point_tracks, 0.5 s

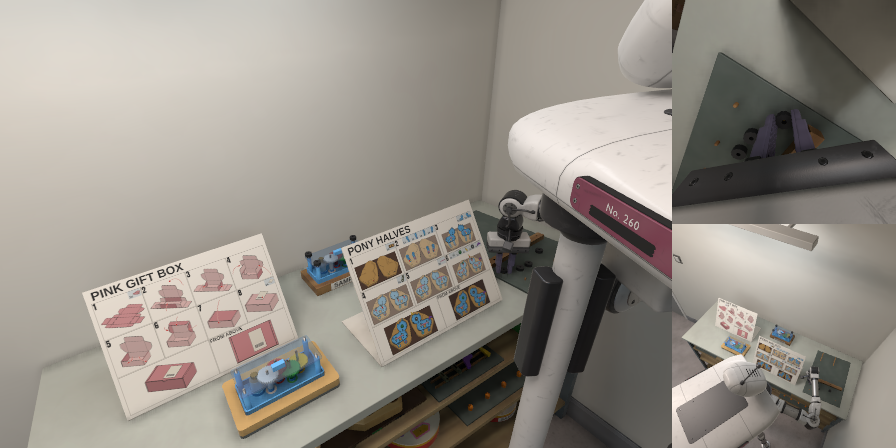R 521 139 1158, 10 87 48, -98 -1 21, 21. Base. Camera 730, -9 -88 -46
0: (507.7, 234.5, 1.101)
1: (510.1, 268.0, 1.153)
2: (495.8, 267.5, 1.162)
base: (0.000, 0.000, 0.000)

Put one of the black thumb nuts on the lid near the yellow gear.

0: (508.7, 227.5, 1.090)
1: (507.3, 261.5, 1.145)
2: (500.3, 261.3, 1.149)
